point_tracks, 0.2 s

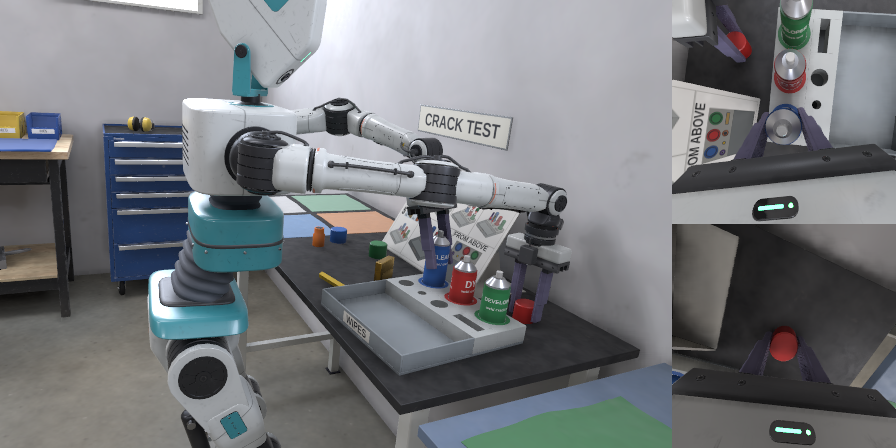R 425 196 1131, -8 96 28, 60 27 -75, 45. L 242 88 1177, 13 99 5, -74 13 -66, 51. Base. Camera 489, 8 -96 -28
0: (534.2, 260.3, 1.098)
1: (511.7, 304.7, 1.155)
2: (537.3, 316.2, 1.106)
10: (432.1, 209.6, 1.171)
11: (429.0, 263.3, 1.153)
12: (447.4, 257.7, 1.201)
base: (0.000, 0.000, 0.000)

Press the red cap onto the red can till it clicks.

0: (534.1, 260.1, 1.098)
1: (512.7, 305.1, 1.153)
2: (536.1, 315.6, 1.108)
10: (431.6, 211.7, 1.172)
11: (429.3, 265.2, 1.156)
12: (446.2, 260.0, 1.199)
